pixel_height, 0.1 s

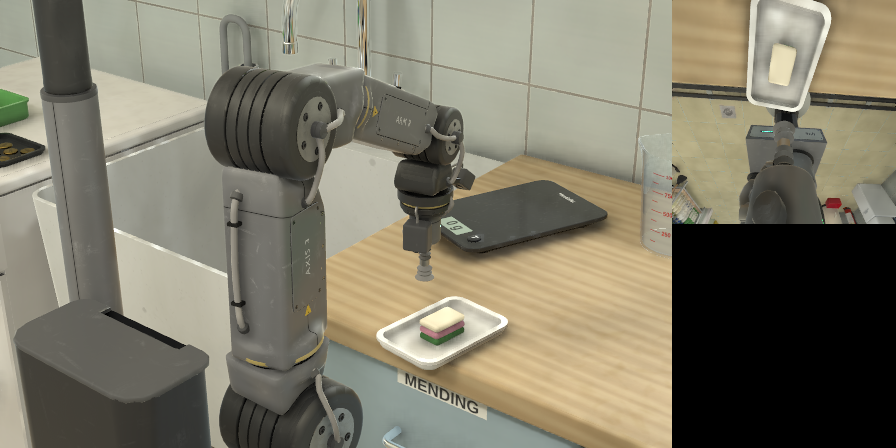R 99 671 1281, 0 100 0, 92 0 -39, 40. Camera 789, -1 42 91, 100 2 0

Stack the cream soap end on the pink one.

R418283116500500500500
